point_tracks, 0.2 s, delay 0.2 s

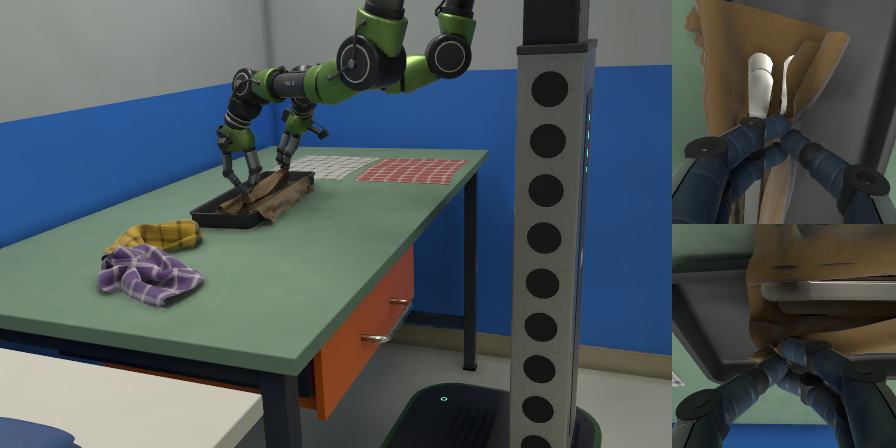R -135 -164 1716, -35 85 40, -26 32 -91, 0, tips 0 -6 145, 12 7 147, -12 0 145. L -213 -87 1532, 16 96 24, -93 7 36, 0, tips 0 7 146, 12 -5 147, -12 -4 147. Base. Camera 1204, -5 -96 -28
0: (298.7, 118.9, 1.668)
1: (285.1, 159.6, 1.725)
2: (282.6, 161.4, 1.707)
3: (0.000, -0.006, 0.145)
4: (0.012, 0.007, 0.147)
5: (-0.012, 0.000, 0.145)
10: (234.3, 135.6, 1.504)
11: (240.6, 186.5, 1.535)
12: (248.1, 185.8, 1.528)
13: (0.000, 0.007, 0.146)
14: (0.012, -0.005, 0.147)
15: (-0.012, -0.004, 0.147)
base: (0.000, 0.000, 0.000)

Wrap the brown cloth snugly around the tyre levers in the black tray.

0: (301.3, 118.5, 1.664)
1: (287.6, 159.2, 1.722)
2: (285.1, 161.0, 1.703)
3: (0.000, 0.009, 0.137)
4: (0.012, -0.009, 0.141)
5: (-0.012, -0.008, 0.140)
10: (236.1, 135.5, 1.501)
11: (243.2, 186.5, 1.532)
12: (250.8, 185.6, 1.525)
13: (0.000, -0.012, 0.137)
14: (0.012, 0.009, 0.141)
15: (-0.012, 0.010, 0.141)
